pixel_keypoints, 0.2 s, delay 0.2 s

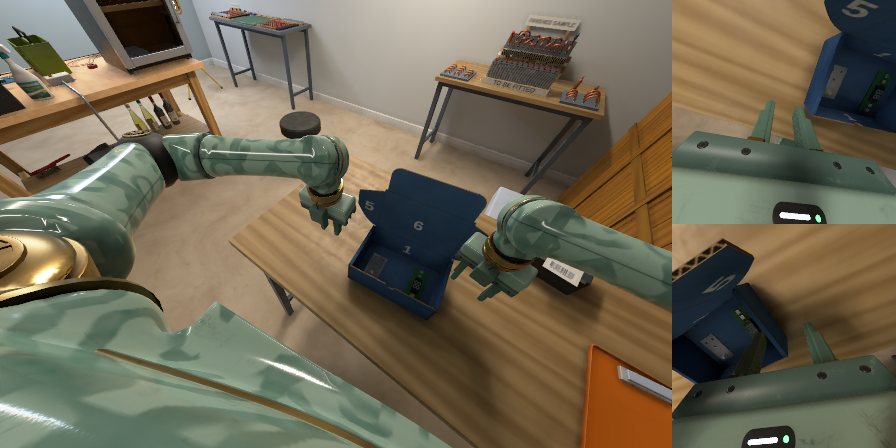R 291 131 487, 1 62 78, 65 59 -48, 53. L -12 7 547, 6 54 84, 87 39 -32, 26. Base. Camera 592, 0 -63 -78

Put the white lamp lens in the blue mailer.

R752590393686602427715656398 L490455500503508500486497500 B500500500
